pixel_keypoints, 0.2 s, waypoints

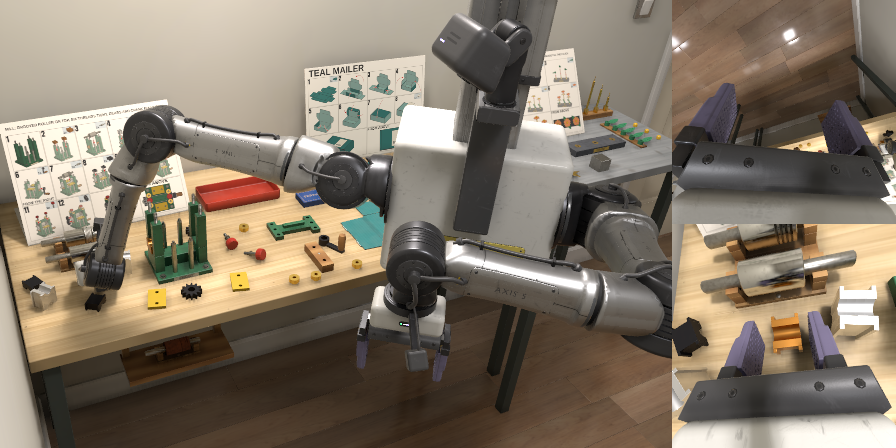R -556 102 1635, -42 2 91, 89 -19 42, 49. L 89 188 986, -7 84 54, -98 -15 11, 94. Base. Camera 1043, 7 -84 -54

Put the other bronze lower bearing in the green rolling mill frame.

R266568500251567504269561497 L574599500 B500500500
